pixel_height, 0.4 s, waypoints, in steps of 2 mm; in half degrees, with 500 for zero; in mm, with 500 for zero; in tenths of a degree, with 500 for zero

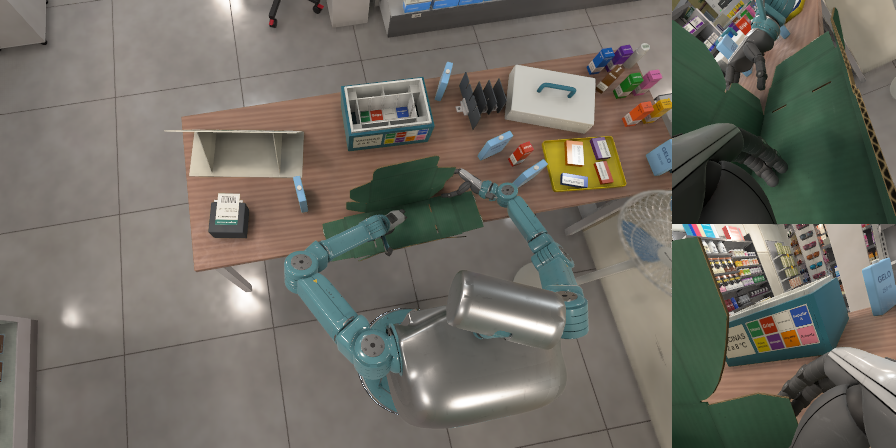R 388 1462 594, -88 44 -21, -25 -5 97, 49, tips 15 15 125, 21 79 126, 4 79 126. L 202 1482 445, 0 100 0, -73 0 -68, 74, tips 15 -2 124, 21 -93 125, 4 -88 124. Base. Camera 2278, 0 96 30, 100 0 0

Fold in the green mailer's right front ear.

R439195411499494500501t499499500i500500500m500500500 L389229389499500500485t500494501i500501501m500494502
